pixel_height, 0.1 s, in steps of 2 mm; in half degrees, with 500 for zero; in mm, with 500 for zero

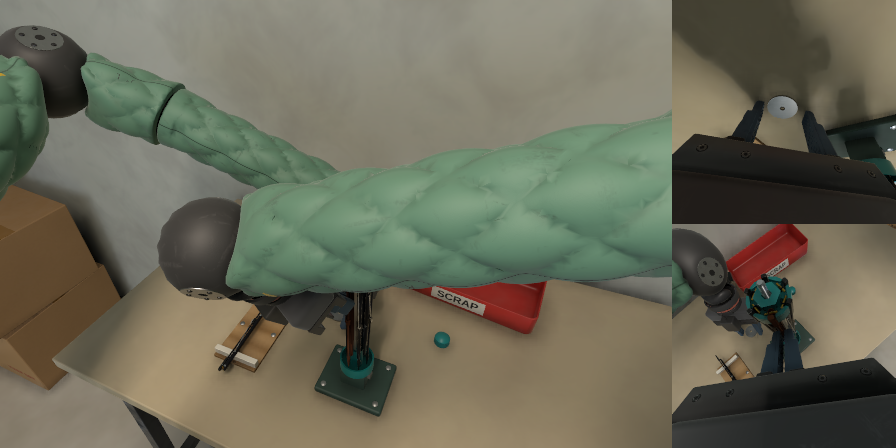R 0 376 338, 53 76 38, 58 0 -82, 4. L -3 568 489, -25 96 -12, 43 0 -90, 54. Camera 1322, -1 60 80, 100 2 0

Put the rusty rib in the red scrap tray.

R340300474500500500496 L337307379500500500502
